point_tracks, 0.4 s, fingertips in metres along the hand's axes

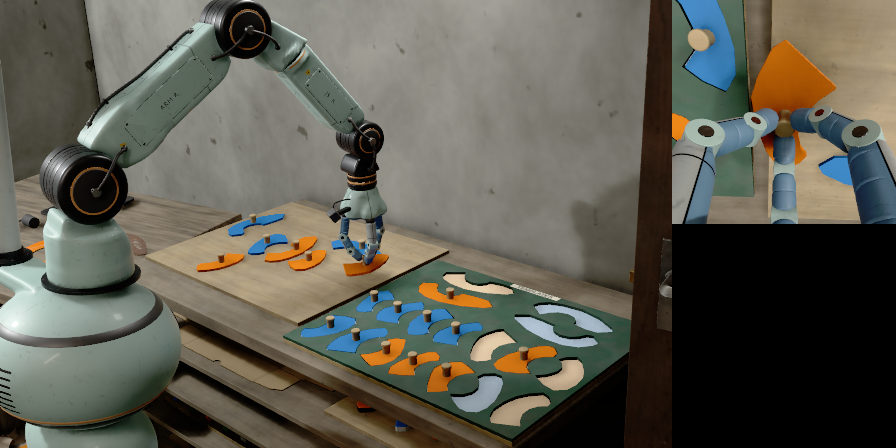R 62 63 1893, 6 93 36, -30 -32 90, 12, tips 0 -14 147, 12 7 146, -12 7 147. Base. Camera 817, -6 -93 -36
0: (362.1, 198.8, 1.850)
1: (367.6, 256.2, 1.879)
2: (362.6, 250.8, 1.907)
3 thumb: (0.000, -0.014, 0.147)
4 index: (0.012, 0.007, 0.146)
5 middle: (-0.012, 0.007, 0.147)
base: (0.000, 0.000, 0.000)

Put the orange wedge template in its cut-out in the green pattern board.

0: (386.6, 205.9, 1.786)
1: (387.8, 264.2, 1.821)
2: (390.5, 260.2, 1.838)
3 thumb: (0.000, -0.004, 0.141)
4 index: (0.000, 0.000, 0.139)
5 middle: (0.001, -0.001, 0.139)
